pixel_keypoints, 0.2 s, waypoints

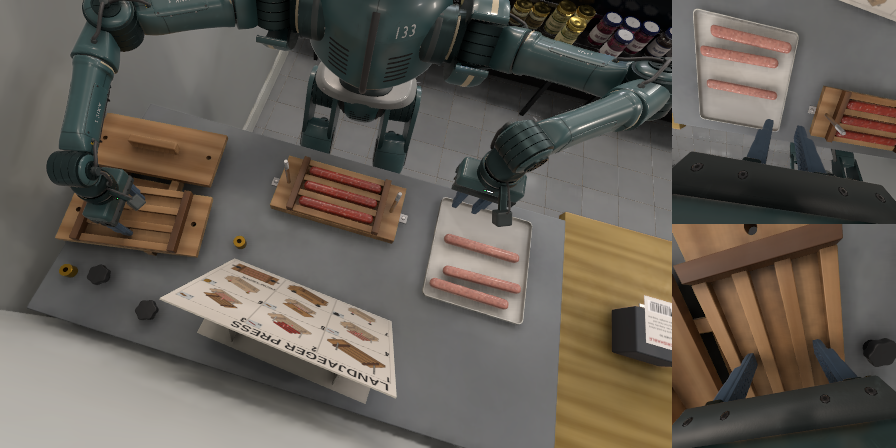R -476 -23 813, -5 36 93, -12 92 -36, 78. L 266 -40 708, -5 36 93, -95 -31 7, 30. Base. Camera 835, 6 -36 -93

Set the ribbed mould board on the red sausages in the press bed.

R268450500301467492293501509 L657427500
